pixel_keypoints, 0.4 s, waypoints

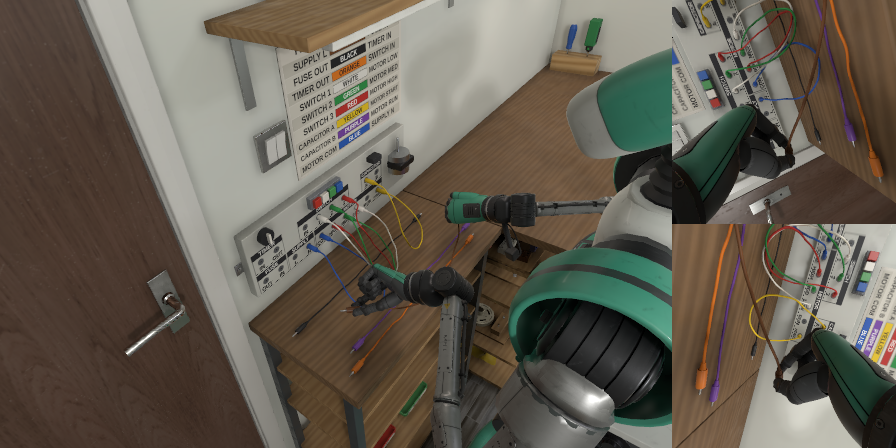R 311 -34 1150, 7 -14 99, -99 9 8, 1, tips 14 35 124, 16 58 126, 6 45 63, -10 43 56, -22 42 51. L 47 173 923, -80 55 22, 12 52 -84, 1, tips 13 -34 125, 16 -56 127, 7 -45 63, -10 -43 56, -22 -42 51. Base. Camera 831, -9 -77 -63

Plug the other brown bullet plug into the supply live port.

R618483465602475470597478468t501510497i501490497m500500500r500500501l500500500 L558565467507601493508595487t503483495i503517494m500500500r500500500l501501500 B500500500
